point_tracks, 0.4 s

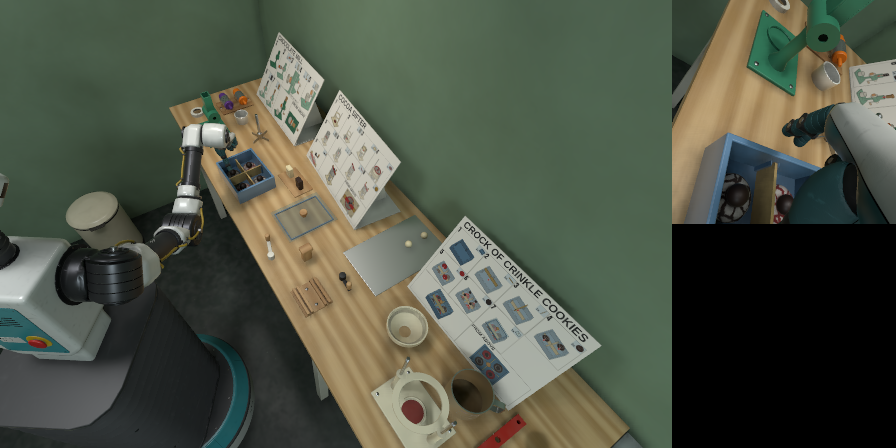R -401 -246 1394, 10 55 83, -29 -78 55, 96, tips 15 -11 123, 23 105 125, 6 103 126, -10 40 66, -21 39 60. Base. Camera 1072, 0 -60 -80
0: (215.0, 132.4, 1.295)
1: (228.9, 167.6, 1.362)
2: (224.7, 146.2, 1.426)
3: (0.015, -0.011, 0.123)
4: (0.023, 0.105, 0.125)
5: (0.006, 0.103, 0.126)
6: (-0.010, 0.040, 0.066)
7: (-0.021, 0.039, 0.060)
base: (0.000, 0.000, 0.000)

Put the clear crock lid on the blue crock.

0: (221.8, 134.7, 1.287)
1: (234.8, 167.9, 1.361)
2: (230.6, 150.8, 1.412)
3: (0.015, 0.005, 0.124)
4: (0.023, 0.092, 0.126)
5: (0.006, 0.092, 0.125)
7: (-0.022, 0.039, 0.059)
